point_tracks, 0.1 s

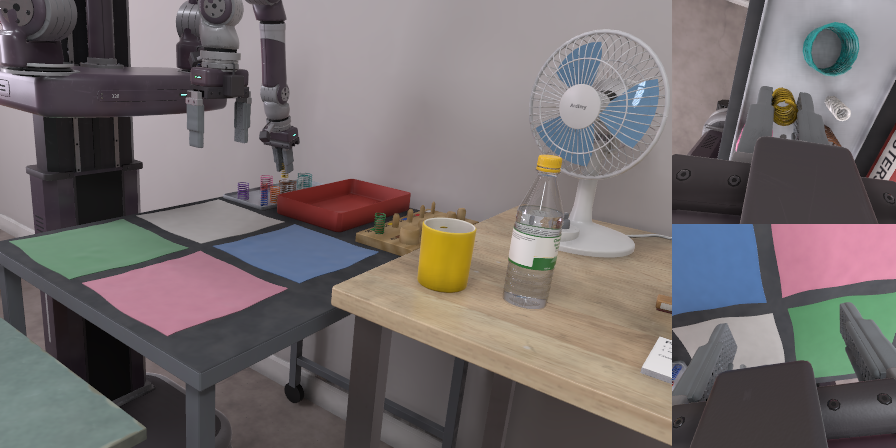R -212 -157 1044, -7 95 30, -62 19 -76, 94. L -150 -166 1676, 7 86 51, 84 22 -49, 21. Base. Camera 421, 7 -95 -30
0: (219.4, 68.9, 1.008)
1: (242.0, 134.7, 1.087)
2: (193.2, 139.4, 1.001)
10: (278.7, 127.6, 1.615)
11: (289.5, 167.5, 1.665)
12: (278.2, 165.1, 1.686)
base: (0.000, 0.000, 0.000)

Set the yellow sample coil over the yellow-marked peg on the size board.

0: (219.3, 68.9, 1.008)
1: (242.0, 134.6, 1.087)
2: (193.3, 139.5, 1.000)
10: (285.1, 116.0, 1.602)
11: (295.8, 156.6, 1.652)
12: (285.6, 154.5, 1.672)
